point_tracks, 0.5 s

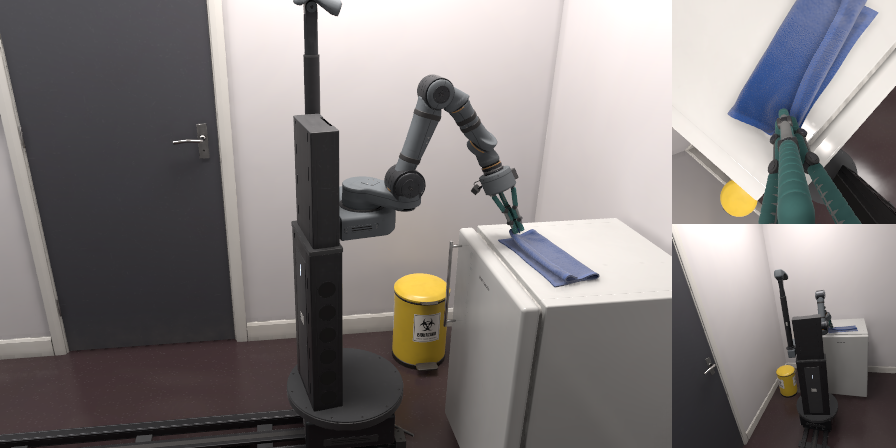R 578 14 1912, 42 90 13, -4 16 -99, 7. Base. Camera 1678, -1 -92 -39
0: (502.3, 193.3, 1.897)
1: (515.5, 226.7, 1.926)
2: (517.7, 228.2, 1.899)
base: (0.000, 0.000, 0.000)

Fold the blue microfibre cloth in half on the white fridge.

0: (499.2, 195.9, 1.900)
1: (512.5, 229.2, 1.930)
2: (514.6, 230.6, 1.905)
